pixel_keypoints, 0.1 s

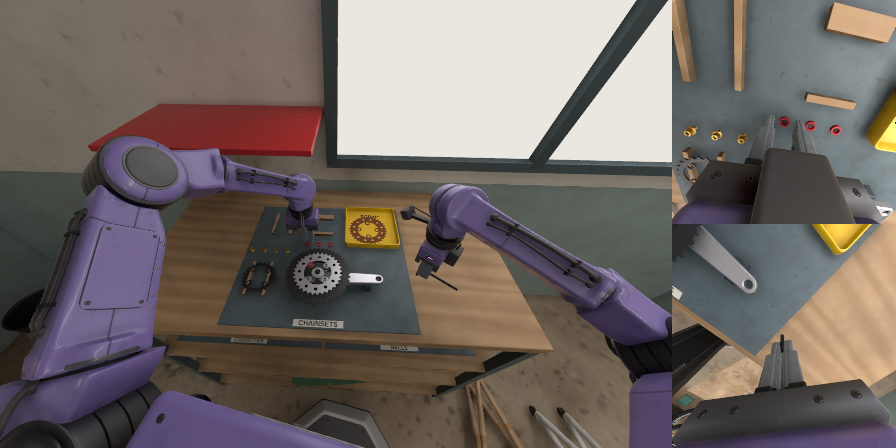R 218 115 550, 0 70 72, 64 -55 54, 4. L -100 52 741, 0 70 72, 100 3 -3, 28. Base. Head 13 46. Camera 599, 0 -70 -72

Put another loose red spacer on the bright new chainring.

R603521500586571504588564496 L465487512 B500500500 E500500
